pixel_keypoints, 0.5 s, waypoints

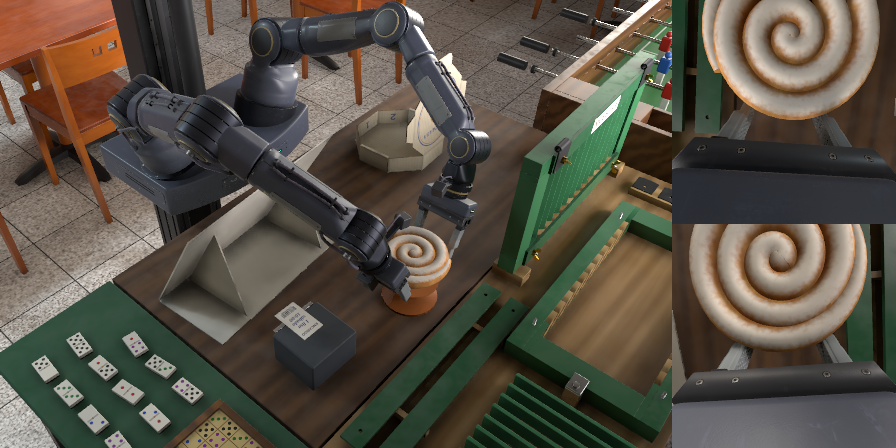R 105 120 1263, 28 45 85, 76 44 -48, 74. L 204 44 1347, -28 88 38, -75 -44 48, 74. Base. Camera 1046, 0 -74 -68

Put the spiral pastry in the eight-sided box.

R519426448516460452552490453 L598336455562407455597432457
